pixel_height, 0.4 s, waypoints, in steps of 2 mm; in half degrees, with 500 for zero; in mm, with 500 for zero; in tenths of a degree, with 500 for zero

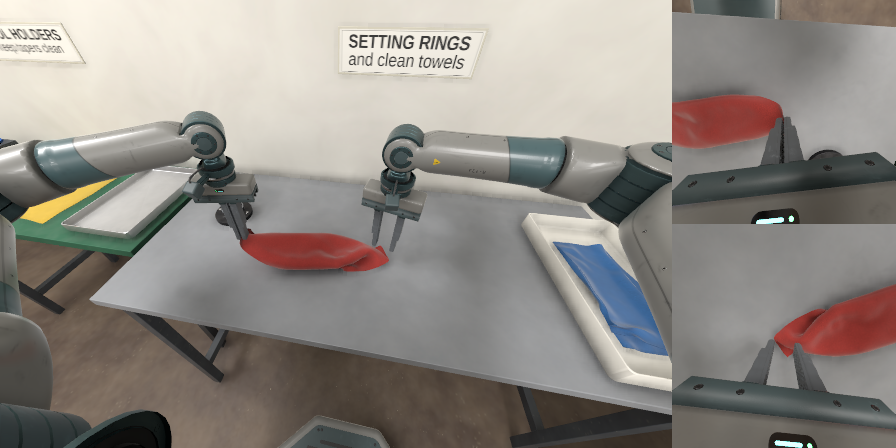R 125 455 415, 0 100 0, -90 0 44, 36. L -244 438 431, 0 100 0, -100 0 -3, 3. Base. Camera 1350, 0 68 73, 100 0 0

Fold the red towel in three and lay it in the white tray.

R383243447500481499500 L241232456500500500502 B500500500
